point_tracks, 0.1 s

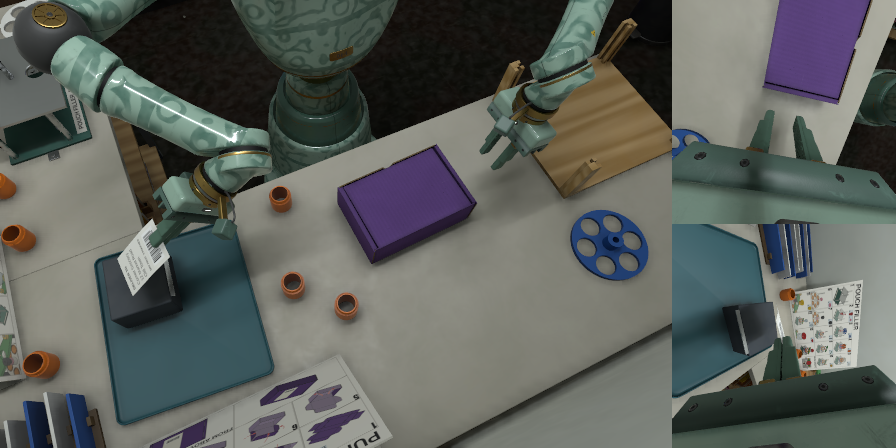R -283 23 744, -72 60 35, -48 -7 -87, 0. L 295 -128 874, -21 49 85, -45 -82 36, 28. Camera 907, 1 -40 -92
0: (205.0, 191.0, 0.701)
1: (163.7, 237.9, 0.753)
2: (153.5, 237.4, 0.735)
10: (527.9, 110.6, 0.772)
11: (484.6, 145.1, 0.882)
12: (499.1, 164.5, 0.865)

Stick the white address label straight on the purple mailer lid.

0: (237.2, 169.4, 0.719)
1: (200.4, 225.4, 0.764)
2: (192.0, 225.7, 0.746)
10: (528.0, 110.6, 0.772)
11: (484.7, 145.1, 0.882)
12: (499.2, 164.5, 0.865)
